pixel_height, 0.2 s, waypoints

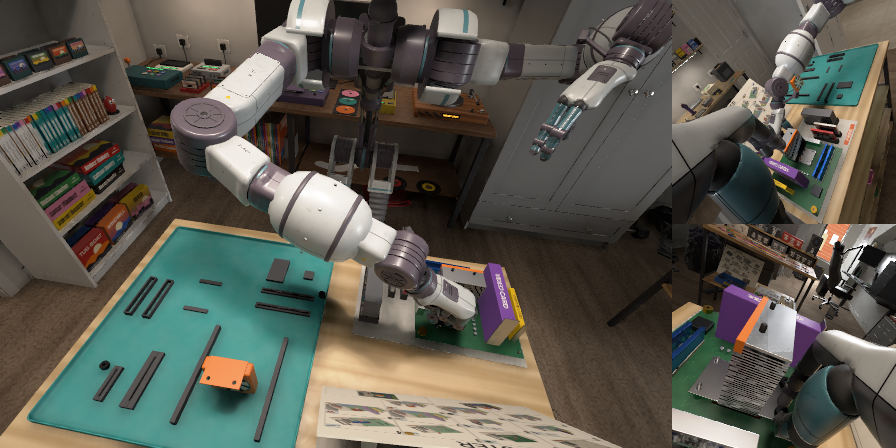R 287 635 391, 10 99 11, 95 -7 -31, 1, tips 20 42 153, 24 72 155, 9 56 79. L 516 309 655, 0 100 0, 75 0 66, 119, tips 21 12 152, 34 -127 155, 9 -129 155. Base. Camera 694, 4 67 74, 100 -7 0

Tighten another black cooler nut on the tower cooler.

R441318059500509500499t506520494i503484493m500499501 L553140386500502500500t501500500i500498500m500499500 B500500500
